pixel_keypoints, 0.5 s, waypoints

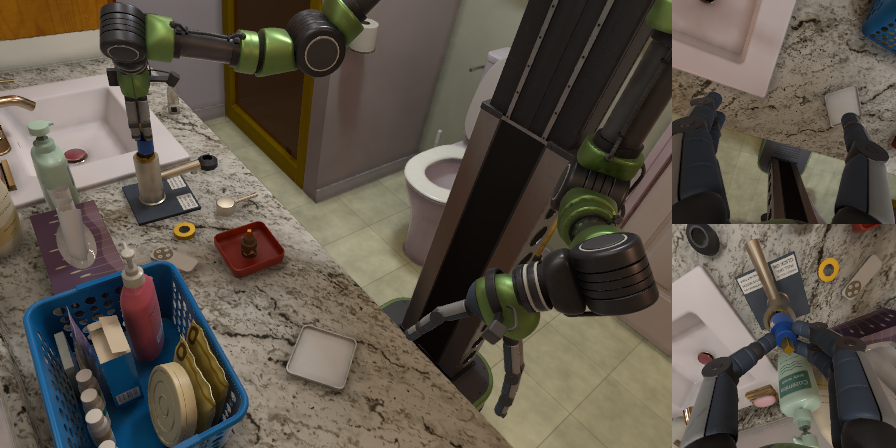R -406 -197 1001, -11 77 63, 30 63 -72, 14, tips 0 -15 144, 12 17 147, -12 14 146. L 168 195 656, -39 80 45, -76 -56 33, 126, tips 0 75 145, 12 -74 147, -12 -74 147. Base. Camera 776, 13 -73 -67

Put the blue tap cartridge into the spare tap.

R297278505306356500306363510t500511496i500488495m500493497 L668616500 B499499500
